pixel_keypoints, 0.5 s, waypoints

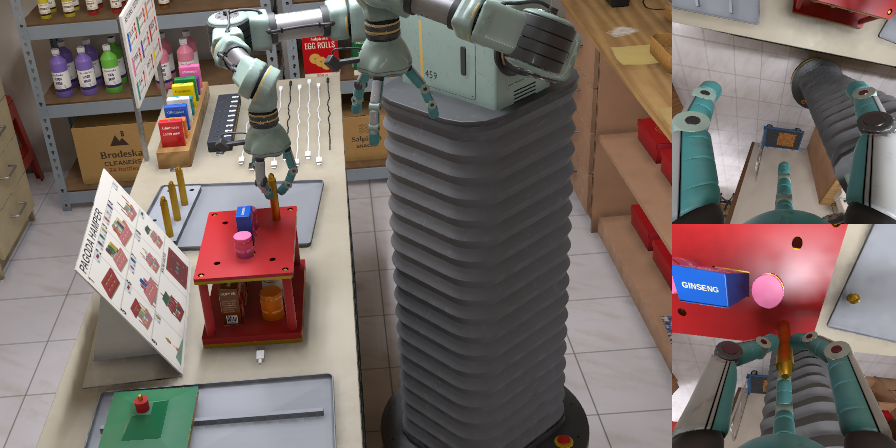R -132 -72 1985, 8 87 49, 37 -48 80, 16, tips 0 -15 146, 15 8 147, -14 9 146. L 91 -185 1675, 8 87 49, -65 -32 69, 142, tips 0 82 147, 71 -41 147, -71 -41 147. Base. Camera 1124, -8 -87 -49

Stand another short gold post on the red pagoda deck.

R430369500432455498441439502t500494500i504503500m495503500 L547244500 B500500500
